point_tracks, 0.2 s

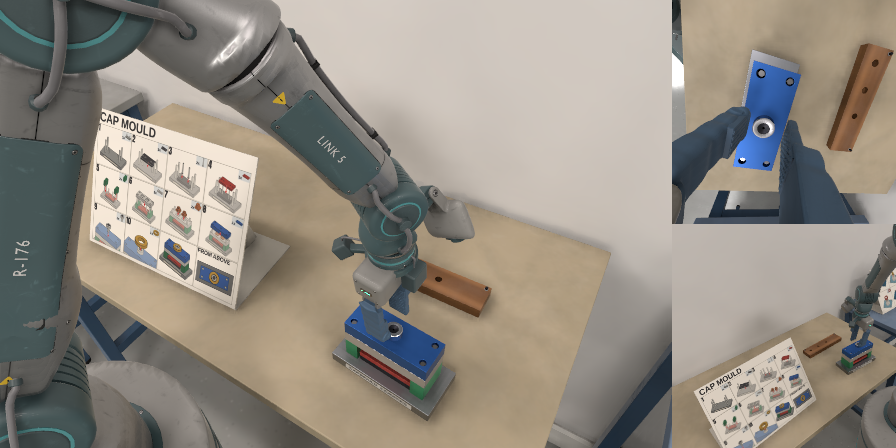R 94 128 747, 15 64 76, 61 -66 44, 39. Base. Camera 758, -6 -72 -69
0: (391.3, 261.4, 0.656)
1: (384.9, 320.9, 0.734)
2: (406.4, 292.6, 0.760)
base: (0.000, 0.000, 0.000)

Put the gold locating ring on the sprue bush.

0: (391.2, 234.1, 0.690)
1: (378.0, 300.4, 0.762)
2: (412.5, 262.6, 0.799)
